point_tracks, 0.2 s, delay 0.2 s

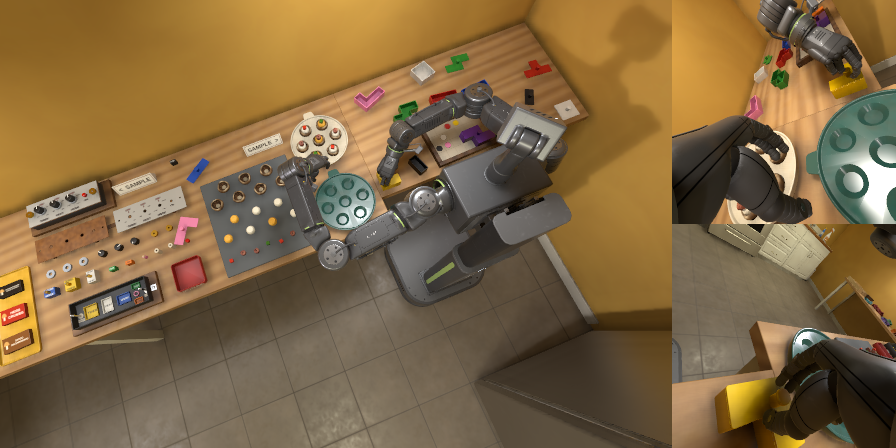R 202 -176 1402, 4 29 96, -46 86 -24, 27, tips 13 20 104, 17 59 105, 3 60 105, -7 27 56, -16 28 53. L -57 -183 1311, 5 28 96, -63 76 -19, 53, tips 13 -7 105, 18 -73 106, 3 -73 105, -7 -28 56, -16 -28 52. Base. Camera 2175, -5 -28 -96
0: (390.8, 163.3, 1.287)
1: (390.2, 172.1, 1.408)
2: (384.9, 182.3, 1.397)
3: (0.013, 0.020, 0.104)
4: (0.017, 0.059, 0.105)
5: (0.003, 0.060, 0.105)
6: (-0.007, 0.027, 0.056)
7: (-0.016, 0.028, 0.053)
10: (316.0, 157.0, 1.195)
11: (312.7, 179.5, 1.304)
12: (325.7, 164.7, 1.317)
13: (0.013, -0.007, 0.105)
14: (0.018, -0.073, 0.106)
15: (0.003, -0.073, 0.105)
16: (-0.007, -0.028, 0.056)
17: (-0.016, -0.028, 0.052)
base: (0.000, 0.000, 0.000)

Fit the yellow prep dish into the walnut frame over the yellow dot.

0: (390.8, 163.4, 1.287)
1: (389.0, 174.3, 1.405)
2: (386.0, 180.1, 1.399)
3: (0.013, 0.030, 0.104)
4: (0.017, 0.049, 0.106)
5: (0.003, 0.049, 0.105)
6: (-0.008, 0.027, 0.056)
10: (315.9, 157.1, 1.196)
11: (312.7, 179.6, 1.304)
12: (325.7, 164.7, 1.318)
16: (-0.007, -0.027, 0.057)
17: (-0.016, -0.028, 0.053)
